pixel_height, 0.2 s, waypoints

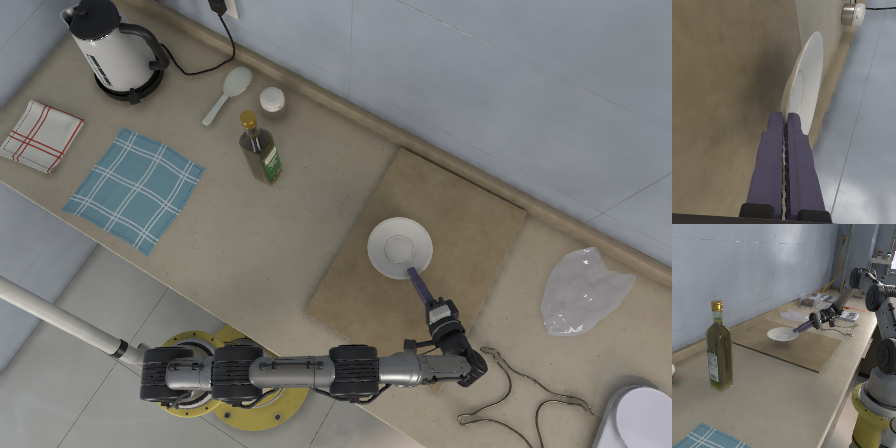R 165 1070 200, -34 42 84, -16 -91 39, 2. Camera 1138, -1 96 29, 100 1 0

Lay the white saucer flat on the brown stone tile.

R426280053501505500498
